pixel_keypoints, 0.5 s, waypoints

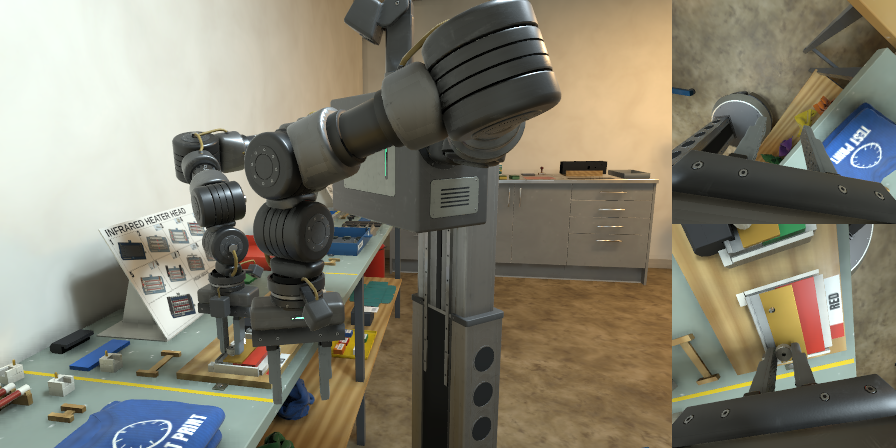R -206 242 924, 2 98 18, 96 3 -27, 21. L -44 211 594, 3 98 19, -99 5 -11, 48. Base. Camera 461, -2 -98 -18

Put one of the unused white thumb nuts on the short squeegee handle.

R392595501385678507407684495 L460611500 B500500500
